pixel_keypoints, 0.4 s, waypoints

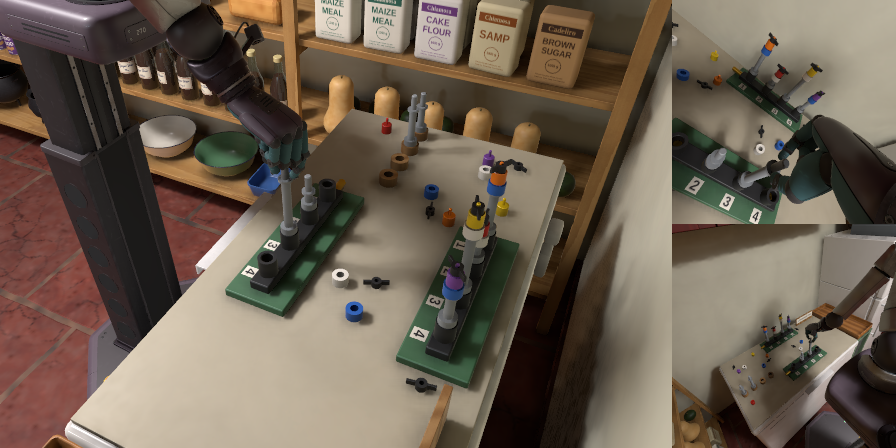R -78 -85 905, 3 77 64, 90 26 -35, 10, tips 15 29 124, 16 62 125, 6 45 64, -10 43 57, -22 41 51. Base. Camera 739, 0 -75 -66

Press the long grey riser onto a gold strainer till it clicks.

R441298488438402490458409488t500499500i500503500m500500508r500499507l501498507 B500500500
